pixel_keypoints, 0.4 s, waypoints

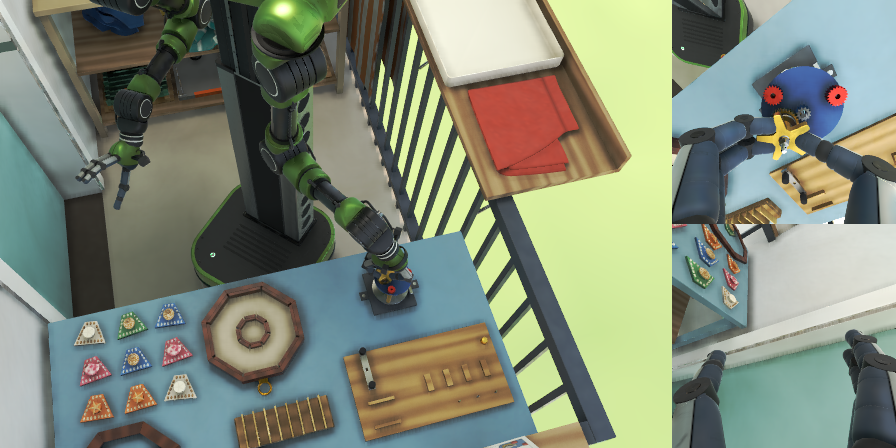R -602 -85 1644, -45 85 -28, -27 -43 -86, 126, tips 0 -75 146, 12 74 147, -12 74 147. L 128 134 1671, -4 44 90, 92 37 -14, 15, tips 0 19 128, 12 -14 130, -12 -13 130. Base. Camera 1674, 3 -45 -89

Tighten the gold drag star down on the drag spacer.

R292393500t500500500i500500500m500500500 L553547499551578499545572499t500489494i500510495m500511494 B500500500
